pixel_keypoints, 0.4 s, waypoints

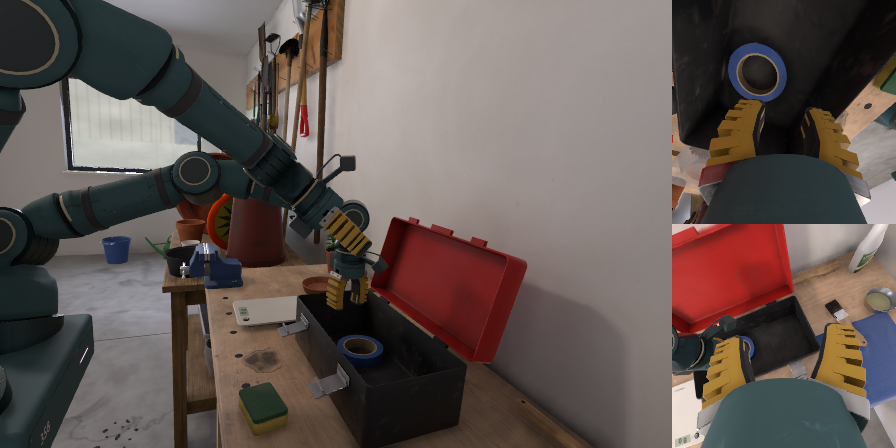R 35 28 630, 72 66 23, 13 19 -97, 71. L 25 176 847, -6 98 19, -79 7 -61, 42. Camera 486, 6 -98 -19

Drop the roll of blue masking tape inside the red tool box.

R468452500515514496524532504 L483505450461591437497581465
